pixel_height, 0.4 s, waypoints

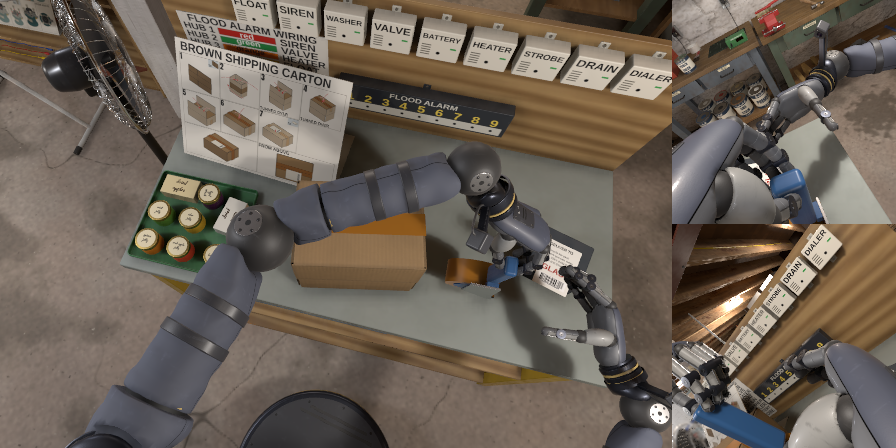R 390 750 155, -89 -5 45, 45 -13 88, 96, tips 15 -13 123, 21 105 124, 4 106 125, -12 107 121, -28 104 102. L 286 692 204, 2 97 -24, -97 7 22, 16, tips 15 -35 123, 21 -66 125, 4 -66 125, -13 -61 121, -28 -63 109. Base. Camera 992, -1 93 37, 100 1 0

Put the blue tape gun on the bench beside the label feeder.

R559300242t500500500i500500500m500500500r500500500l500500500 L500270264540514485485t505468484i499519493m500513494r500500500l500501500 B500500500
